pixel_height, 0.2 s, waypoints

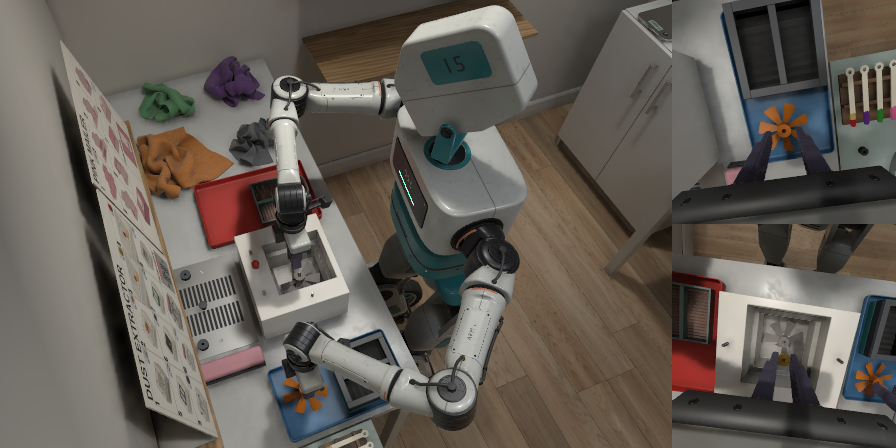R -66 1246 712, 0 100 0, 35 0 -94, 21. L -32 1322 425, 0 100 0, 35 0 -94, 44. Base. Camera 1386, 3 84 55, 100 -3 0

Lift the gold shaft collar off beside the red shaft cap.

R280263153500500500479 L304383064 B500500500
